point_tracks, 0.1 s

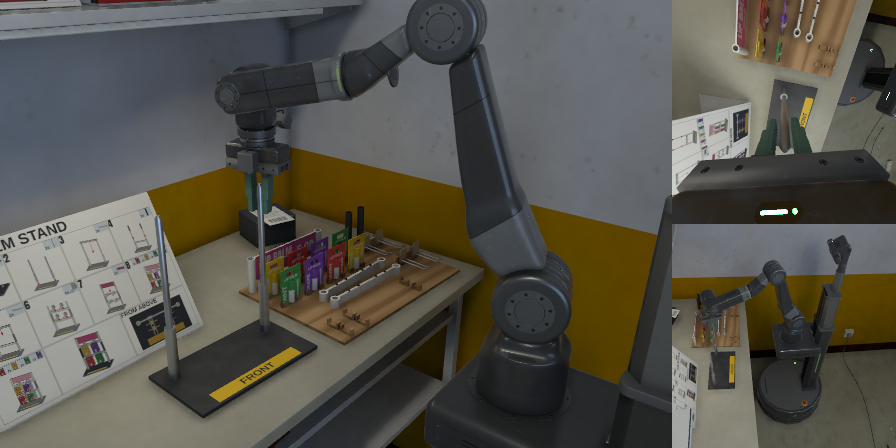R -143 -35 1191, -1 92 38, 91 17 -39, 20. Base. Camera 708, 1 -92 -38
0: (256.2, 142.6, 1.145)
1: (249.9, 202.9, 1.199)
2: (268.0, 206.1, 1.183)
base: (0.000, 0.000, 0.000)

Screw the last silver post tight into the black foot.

0: (256.7, 142.4, 1.146)
1: (254.3, 203.5, 1.195)
2: (263.4, 205.2, 1.188)
